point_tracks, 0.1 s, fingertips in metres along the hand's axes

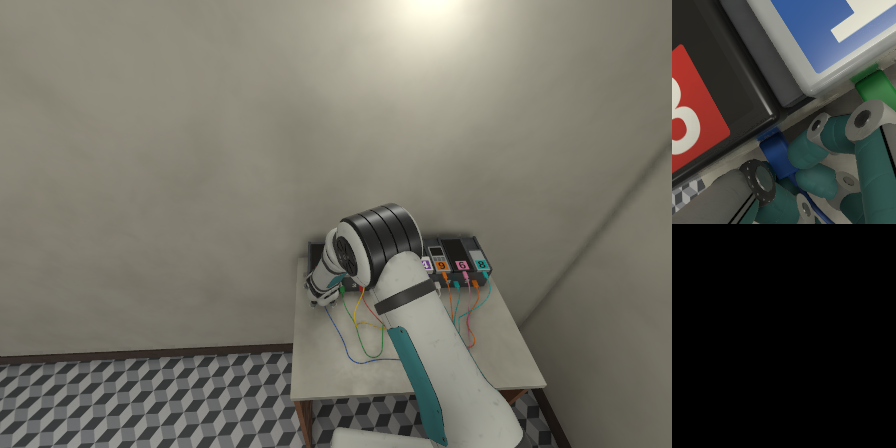R -45 230 1049, -4 31 95, 4 95 -30, 23, tips 0 28 100, 15 -3 133, 9 13 133, -9 13 133, -14 -3 133. Base. Camera 922, 0 -73 -69
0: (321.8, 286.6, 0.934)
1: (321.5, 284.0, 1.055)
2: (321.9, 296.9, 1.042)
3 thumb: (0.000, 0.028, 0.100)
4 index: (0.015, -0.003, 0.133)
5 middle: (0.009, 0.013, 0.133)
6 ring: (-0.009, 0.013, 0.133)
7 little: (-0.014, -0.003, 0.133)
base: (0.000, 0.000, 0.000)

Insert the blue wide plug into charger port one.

0: (321.8, 284.4, 0.939)
1: (321.4, 283.5, 1.058)
2: (321.7, 292.1, 1.049)
4 index: (0.010, -0.003, 0.130)
5 middle: (0.007, 0.009, 0.131)
6 ring: (-0.007, 0.010, 0.132)
7 little: (-0.009, -0.003, 0.130)
